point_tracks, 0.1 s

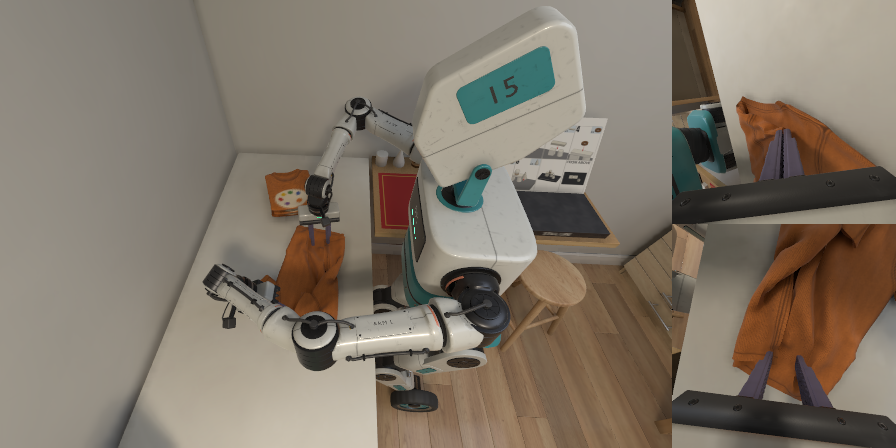R -56 58 1097, -1 65 76, -99 10 -10, 42. L -134 270 901, 56 53 64, -83 34 45, 2. Base. Camera 1675, 1 -64 -77
0: (318.1, 217.2, 1.005)
1: (327.8, 238.4, 1.100)
2: (310.6, 240.3, 1.094)
10: (260.2, 300.0, 0.825)
11: (286.6, 316.0, 0.906)
12: (292.3, 314.4, 0.896)
base: (0.000, 0.000, 0.000)

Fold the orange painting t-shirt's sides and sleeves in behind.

0: (318.6, 216.4, 1.002)
1: (327.1, 237.9, 1.097)
2: (311.3, 239.5, 1.091)
10: (260.1, 300.0, 0.825)
11: (286.8, 315.9, 0.906)
12: (292.0, 314.5, 0.897)
